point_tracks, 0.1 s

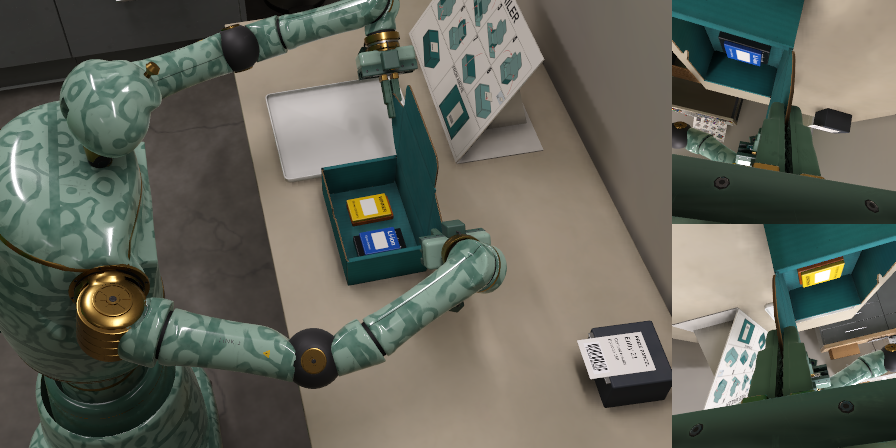R 182 20 1662, -17 -23 96, -98 14 -14, 2. L 116 -222 1853, 17 98 1, 97 -17 16, 2. Base. Camera 1483, -2 -62 -79
0: (458.5, 251.4, 1.547)
1: (444.4, 233.2, 1.664)
2: (432.2, 235.0, 1.660)
10: (383.2, 50.2, 1.852)
11: (399.1, 109.5, 1.855)
12: (388.3, 111.3, 1.851)
base: (0.000, 0.000, 0.000)

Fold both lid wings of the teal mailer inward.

0: (454.9, 251.9, 1.547)
1: (442.8, 233.8, 1.664)
2: (431.6, 235.1, 1.661)
10: (381.2, 51.1, 1.851)
11: (398.0, 110.2, 1.855)
12: (388.4, 111.9, 1.851)
